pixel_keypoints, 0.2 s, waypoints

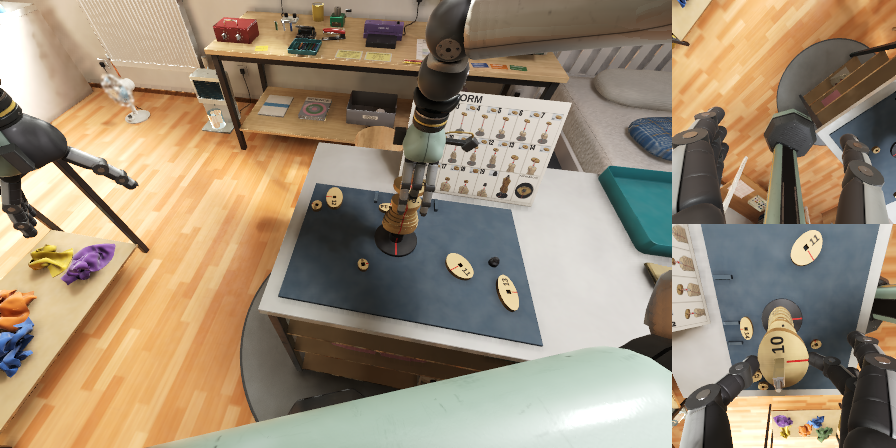R 168 -92 636, 0 62 79, -13 78 -61, 53, tips 0 -37 145, 23 77 145, 0 34 147, -23 79 145. L -425 -40 474, 0 61 79, 82 -45 35, 126, tips 0 76 145, 23 -74 147, 0 -74 147, -23 -74 147. Base. Camera 681, 0 -61 -79

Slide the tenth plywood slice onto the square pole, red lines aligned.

R583390548571439533572466549t500508499i500500500m500490498r500500500 L180371501 B500500500
